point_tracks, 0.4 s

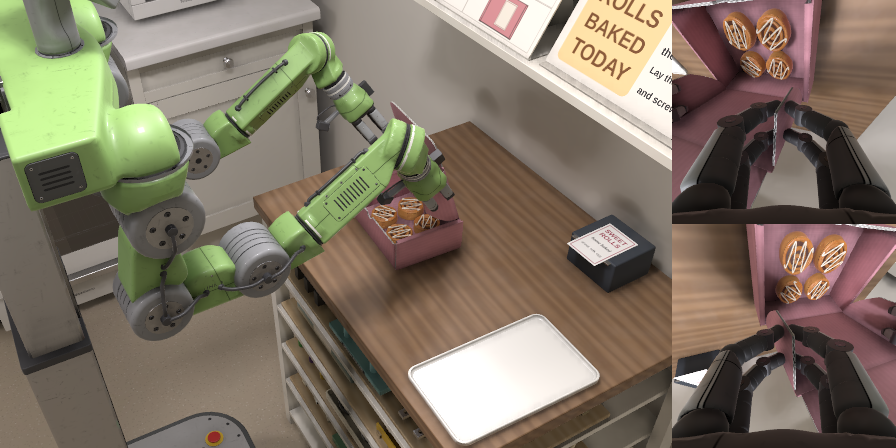R 190 -61 1524, 33 27 90, -55 -72 42, 0, tips 18 -6 147, 18 10 146, -18 9 146, -18 -6 145. L 105 -175 1662, 61 66 43, -25 -36 90, 0, tips 18 7 147, 18 -9 147, -18 -9 147, -18 7 145. Base. Camera 1973, -3 -76 -65
0: (418.0, 171.4, 1.416)
1: (435.4, 195.4, 1.520)
2: (429.1, 188.1, 1.529)
3: (0.018, -0.006, 0.147)
4: (0.018, 0.010, 0.146)
5: (-0.018, 0.009, 0.146)
6: (-0.018, -0.006, 0.145)
10: (350.2, 100.1, 1.610)
11: (382.7, 139.8, 1.671)
12: (385.6, 142.3, 1.653)
13: (0.018, 0.007, 0.147)
14: (0.018, -0.009, 0.147)
15: (-0.018, -0.009, 0.147)
16: (-0.018, 0.007, 0.145)
base: (0.000, 0.000, 0.000)

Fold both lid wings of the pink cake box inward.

0: (408.1, 190.1, 1.426)
1: (428.6, 205.7, 1.532)
2: (422.3, 198.4, 1.539)
3: (0.018, 0.000, 0.145)
4: (0.018, 0.005, 0.144)
5: (-0.018, 0.002, 0.144)
6: (-0.018, -0.004, 0.145)
10: (339.7, 114.2, 1.627)
11: (377.5, 150.0, 1.681)
12: (379.9, 152.4, 1.662)
13: (0.019, 0.001, 0.144)
14: (0.018, -0.002, 0.144)
15: (-0.018, -0.001, 0.144)
16: (-0.018, 0.004, 0.145)
